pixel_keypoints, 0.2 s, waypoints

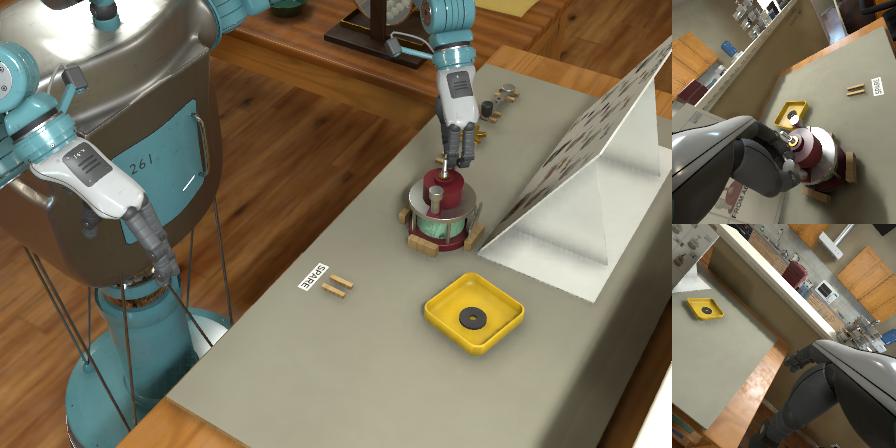R -228 27 902, 3 73 68, 83 36 -42, 96, tips 15 -12 123, 21 106 124, 4 106 125. L 183 -108 1297, 3 74 68, -22 -65 72, 13, tips 15 -33 124, 24 -62 125, 6 -60 125. Base. Camera 944, -3 -73 -68

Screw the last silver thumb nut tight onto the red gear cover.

R268408500t500500500 L618301498607387499620406498t500501500i500499500m500499500 B500500500
